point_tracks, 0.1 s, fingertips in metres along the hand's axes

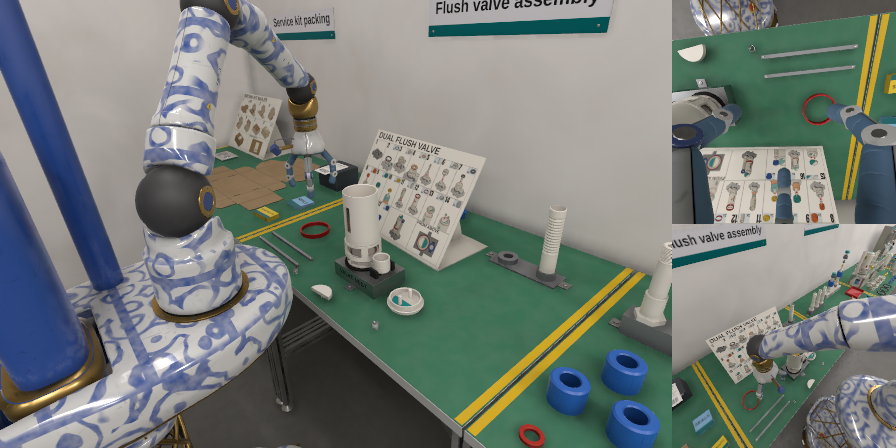R -65 -107 1093, 8 89 44, -2 -44 90, 107, tips 0 -61 147, 53 31 147, -53 31 147. Base. Camera 593, -8 -89 -45
0: (306.1, 139.6, 1.039)
1: (310.0, 192.3, 1.036)
2: (311.8, 175.4, 1.149)
3 thumb: (0.000, -0.061, 0.147)
4 index: (0.053, 0.031, 0.147)
5 middle: (-0.053, 0.031, 0.147)
base: (0.000, 0.000, 0.000)

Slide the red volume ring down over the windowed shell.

0: (304.6, 149.1, 1.098)
1: (310.5, 198.8, 1.095)
2: (308.1, 182.4, 1.208)
5 middle: (-0.054, 0.031, 0.147)
